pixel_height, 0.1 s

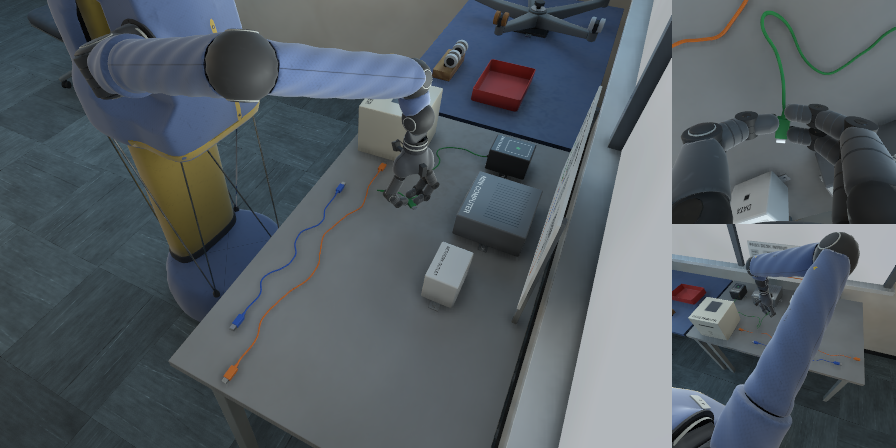R 188 916 929, 2 100 -4, 89 0 46, 7, tips 0 -18 158, 15 10 159, -15 15 160. Base. Camera 976, -1 73 68, 100 1 0

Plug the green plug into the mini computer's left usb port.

R421187060501468501493t500512494i500492495m500489495 B500500500
